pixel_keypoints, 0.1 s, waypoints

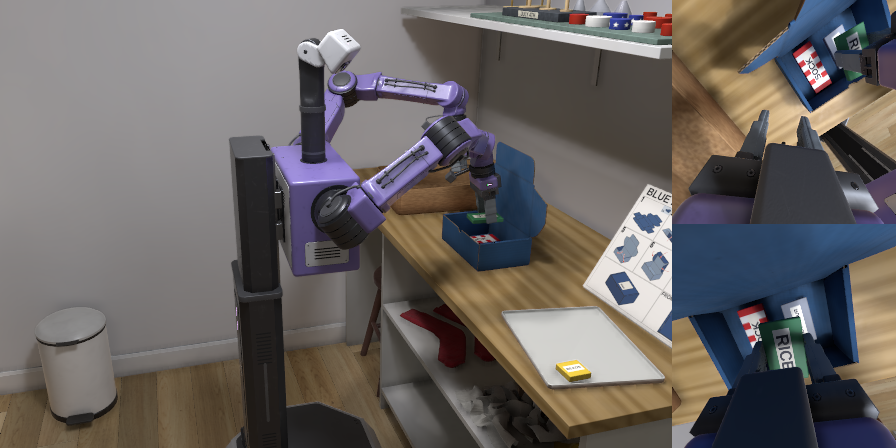R 428 -26 1860, 19 91 37, 15 35 -92, 54. L 374 -175 1990, 14 96 22, -50 26 -82, 42. Base. Camera 778, -1 -93 -37

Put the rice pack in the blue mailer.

R638419527638471525648482531 L617354500 B500500500
